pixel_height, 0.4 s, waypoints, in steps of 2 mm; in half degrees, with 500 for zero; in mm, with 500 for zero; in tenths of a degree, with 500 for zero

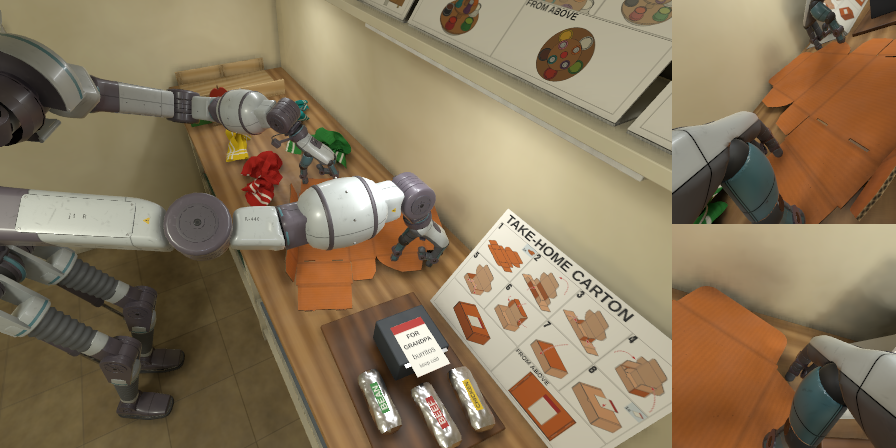R 225 764 639, -27 96 -2, 96 27 4, 56, tips 22 6 153, 22 110 154, 8 55 93. L -41 777 990, 1 100 0, -98 1 18, 56, tips 22 -6 153, 22 -110 155, 9 -54 93. Base. Camera 1659, 1 70 71, 100 -2 0

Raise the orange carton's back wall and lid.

R403252459500500492499t500500500i500501500m500500500 L319186430500499500501t508501501i499499499m499500500 B500500500
